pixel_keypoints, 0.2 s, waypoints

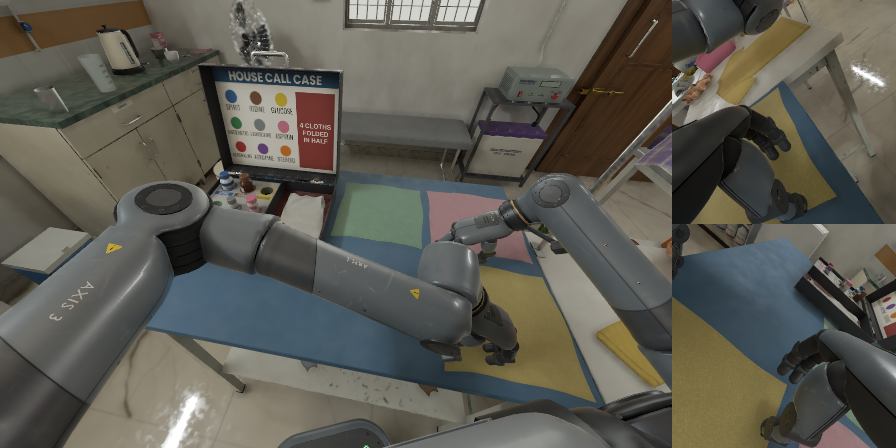R 291 84 581, 2 70 72, -99 -10 13, 53, tips 17 12 124, 27 82 125, 6 82 125, -13 41 66. L 244 228 449, -3 70 71, -99 -13 9, 53, tips 17 -12 123, 27 -81 124, 6 -81 124, -13 -41 66. Base. Head -11 46. Camera 519, 0 -70 -72

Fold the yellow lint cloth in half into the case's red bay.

R636512531636565526601558527t500501500i500500500m500500500r500500499 L660655543610687535648696537t500500500i500500500m500500500r500499499 B500500500 E501500
